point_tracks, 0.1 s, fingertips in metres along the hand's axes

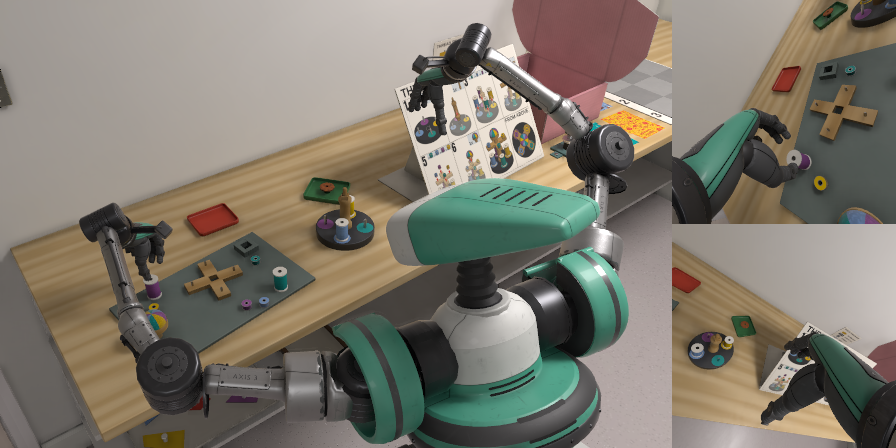R 197 -228 1349, 1 80 61, -43 -55 72, 96, tips 15 -12 123, 21 106 124, 4 106 125, -13 107 122, -28 104 102. L -389 89 1324, 1 79 61, -9 61 -79, 39, tips 15 -20 124, 24 -73 125, 6 -74 125, -10 -41 66, -22 -39 59. Base. Camera 960, -1 -80 -61
0: (431.6, 63.7, 1.276)
1: (441.6, 128.5, 1.307)
2: (412.9, 105.6, 1.391)
3 thumb: (0.015, -0.012, 0.123)
4 index: (0.021, 0.106, 0.124)
5 middle: (0.004, 0.106, 0.125)
6 ring: (-0.013, 0.107, 0.122)
7 little: (-0.028, 0.104, 0.102)
10: (138.7, 219.9, 1.251)
11: (145.8, 274.6, 1.301)
12: (154.7, 256.1, 1.348)
13 thumb: (0.015, -0.020, 0.124)
14 index: (0.024, -0.073, 0.125)
15 middle: (0.006, -0.074, 0.125)
16 ring: (-0.010, -0.041, 0.066)
17 little: (-0.022, -0.039, 0.059)
base: (0.000, 0.000, 0.000)

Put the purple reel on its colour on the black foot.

0: (431.9, 63.7, 1.276)
1: (441.8, 128.6, 1.307)
2: (413.1, 105.6, 1.391)
10: (135.8, 225.7, 1.254)
11: (142.4, 280.1, 1.304)
12: (151.9, 261.5, 1.350)
13 thumb: (0.015, -0.019, 0.124)
16 ring: (-0.010, -0.040, 0.065)
17 little: (-0.021, -0.039, 0.059)
